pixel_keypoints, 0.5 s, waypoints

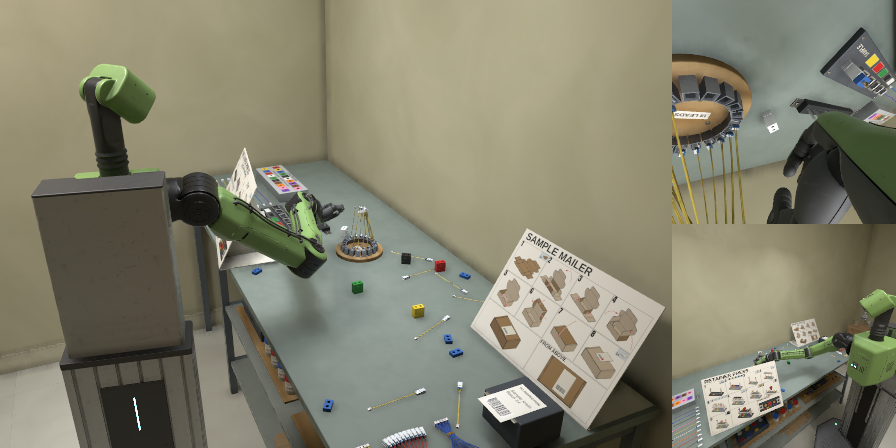R 19 -45 2009, 86 -20 47, -38 34 86, 6, tips 18 32 106, 18 62 107, 7 43 74, -10 40 66. Base. Camera 913, -1 -91 -41

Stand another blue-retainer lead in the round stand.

R463479484497465483493471487t500499500i500500500m500500500r500500500 B500500500
